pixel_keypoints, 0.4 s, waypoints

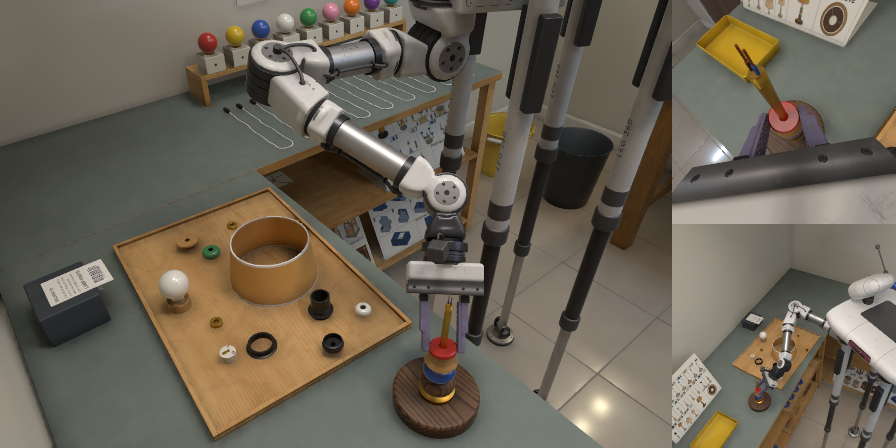R 160 179 783, -4 99 -13, -100 -3 8, 41. Base. Camera 762, -3 -79 -61

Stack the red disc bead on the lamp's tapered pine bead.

R606558499634679498578675501 B500500500
